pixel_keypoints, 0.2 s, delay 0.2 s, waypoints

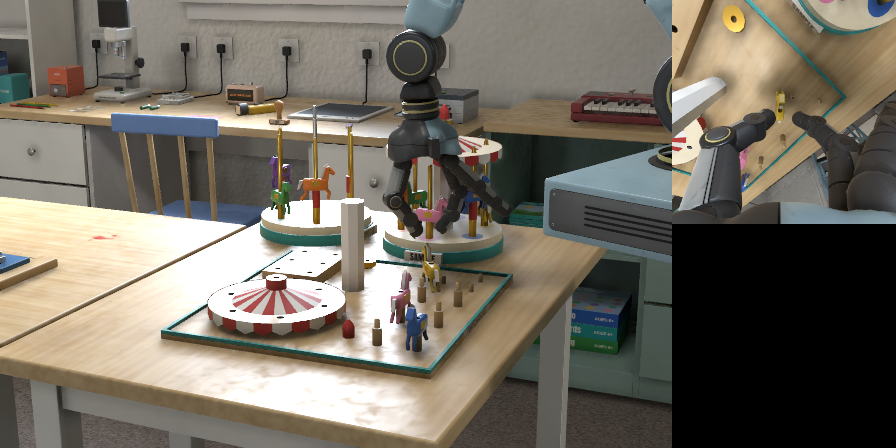R 153 -3 1768, 9 96 27, 97 -15 20, 22, tips 0 -24 176, 30 124 157, 0 21 178, -30 122 159. Base. Camera 575, -1 -97 -26

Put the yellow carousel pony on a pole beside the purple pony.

R584420507579527507600522506t500502500i500501499m500499500r500503497 B499500500
